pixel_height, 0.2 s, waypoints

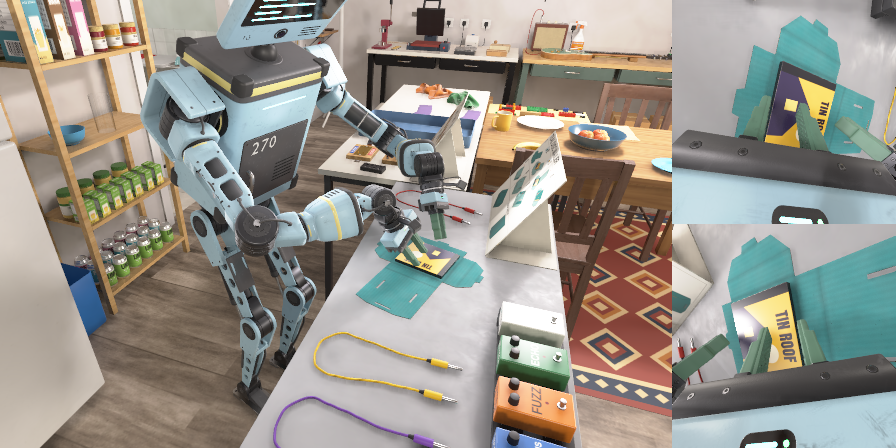R 226 664 982, 57 82 4, -53 40 -75, 34. L 305 664 1087, 15 82 -56, -52 -42 -75, 34. Base. Camera 716, 0 50 87, 100 0 0

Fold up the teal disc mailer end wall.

R417256048491502502540 L441233047515504502500 B500500500
